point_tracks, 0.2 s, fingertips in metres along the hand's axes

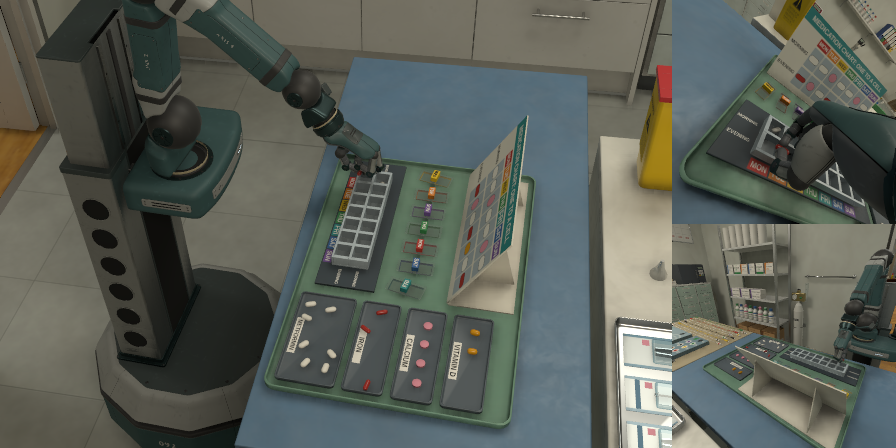R 53 -100 1850, 5 68 73, 92 25 -29, 0, tips 18 34 106, 19 52 108, 7 44 65. Base. Camera 1275, -3 -71 -70
0: (359.4, 130.8, 1.762)
1: (356.4, 173.5, 1.853)
2: (365.4, 175.8, 1.847)
3 thumb: (0.018, 0.034, 0.106)
4 index: (0.019, 0.052, 0.108)
5 middle: (0.007, 0.044, 0.065)
base: (0.000, 0.000, 0.000)

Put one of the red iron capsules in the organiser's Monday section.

0: (364.7, 131.8, 1.772)
1: (361.3, 174.3, 1.862)
2: (370.4, 176.5, 1.857)
3 thumb: (0.017, 0.037, 0.105)
4 index: (0.020, 0.048, 0.106)
base: (0.000, 0.000, -0.001)
